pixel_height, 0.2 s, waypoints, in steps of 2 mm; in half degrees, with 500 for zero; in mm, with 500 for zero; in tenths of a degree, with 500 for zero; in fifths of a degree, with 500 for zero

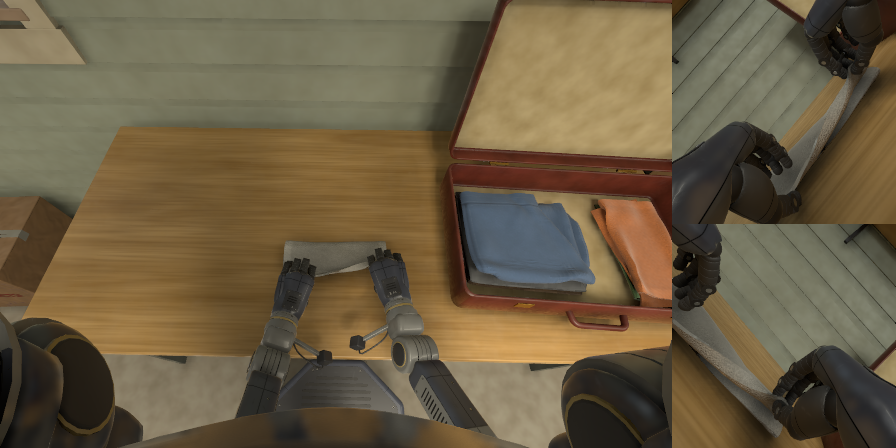R 100 714 297, 1 75 66, -30 -63 72, 0, tips 16 43 122, 22 58 126, 4 57 125, -12 52 122, -28 54 109. L -75 733 271, 0 76 65, -32 61 -72, 27, tips 15 -26 125, 21 -68 125, 4 -68 125, -13 -68 122, -28 -71 110. Base. Head 1 60. Camera 1560, 0 87 50, 100 0 0

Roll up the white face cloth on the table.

R376262426498500500500t500507498i499492497m500497499r500500500l500500500 L304276414500500500501t500500500i500500500m500501500r500501500l500500500 B500500500 E500499
